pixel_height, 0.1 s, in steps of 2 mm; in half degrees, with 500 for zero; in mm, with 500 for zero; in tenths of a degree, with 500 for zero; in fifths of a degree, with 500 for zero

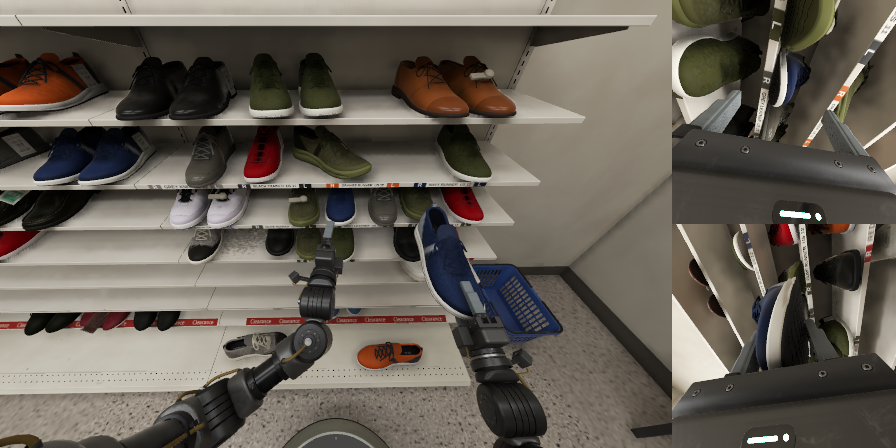R 290 470 281, -3 -10 99, 0 99 10, 55. L -13 489 473, 14 0 99, -4 -100 0, 110. Base. Head 0 42. Camera 1374, 0 67 74, 100 0 0

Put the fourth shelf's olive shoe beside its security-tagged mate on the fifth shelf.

R459292452501500500490 L327246434499498478500 B500500500 E500500
